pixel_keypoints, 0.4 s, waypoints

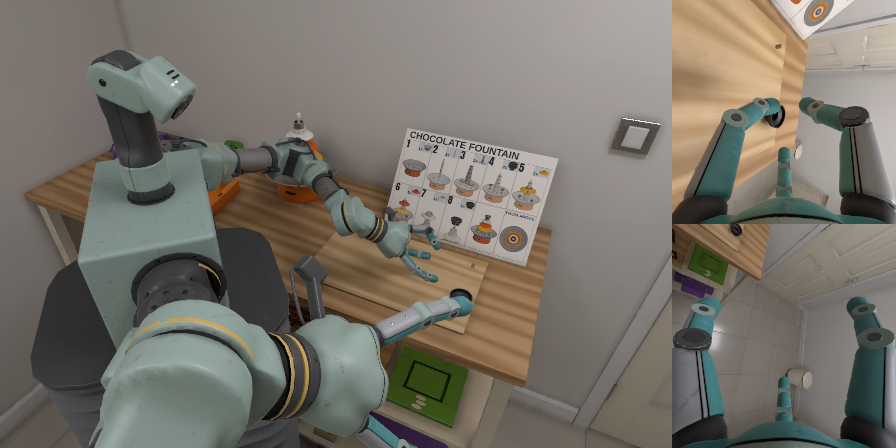R 72 143 437, 69 20 70, 70 8 -71, 142, tips 0 -82 147, 71 41 147, -71 41 147. L 229 79 1095, 84 40 37, 49 -86 -17, 59, tips 0 28 147, 17 -4 149, -58 -33 147. Camera 820, 0 -81 -59

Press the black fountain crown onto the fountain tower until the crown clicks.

R486720501513681500649759500 L568537509615550501599585502t500500500i500500500m500500501
